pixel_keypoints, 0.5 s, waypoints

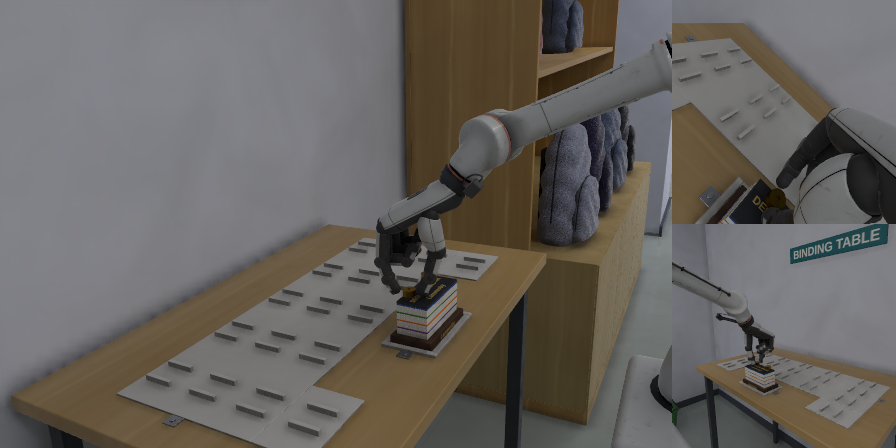R 129 108 1121, 4 96 29, -95 -5 30, 13, tips 22 42 177, 22 91 178, 9 62 105, -14 57 93, -30 56 84. Base. Camera 542, -5 -95 -30

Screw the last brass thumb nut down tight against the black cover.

R572494500577591502566589499t500508499i501492499m500500501r500500500l500500500 B500500500
